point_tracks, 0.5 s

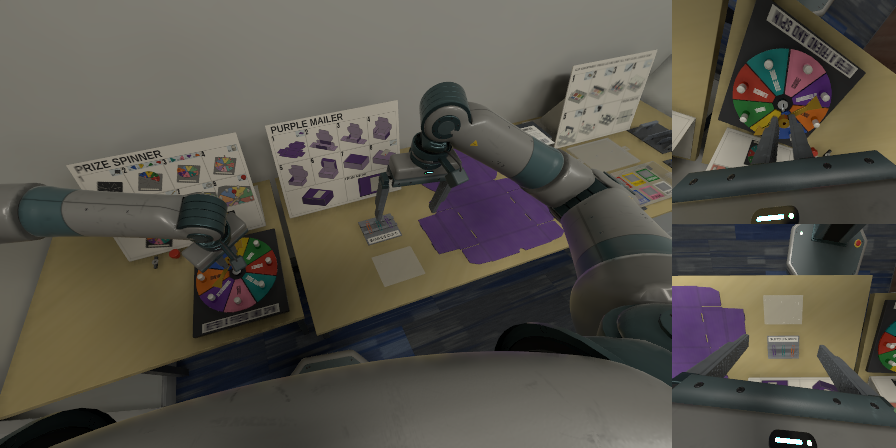R 171 -33 620, 0 55 83, -99 14 -9, 128. L -285 95 671, -21 40 89, -59 67 -45, 19. Base. Camera 1517, 0 -55 -83
0: (418.8, 174.1, 0.520)
1: (434.1, 205.3, 0.627)
2: (375.8, 213.4, 0.613)
10: (218.3, 243.7, 0.565)
11: (221.3, 264.3, 0.663)
12: (233.0, 253.4, 0.680)
base: (0.000, 0.000, 0.000)

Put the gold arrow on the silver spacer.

0: (418.7, 174.2, 0.520)
1: (434.1, 205.3, 0.627)
2: (375.8, 213.5, 0.613)
10: (221.9, 248.3, 0.584)
11: (227.1, 265.4, 0.685)
12: (232.9, 259.9, 0.695)
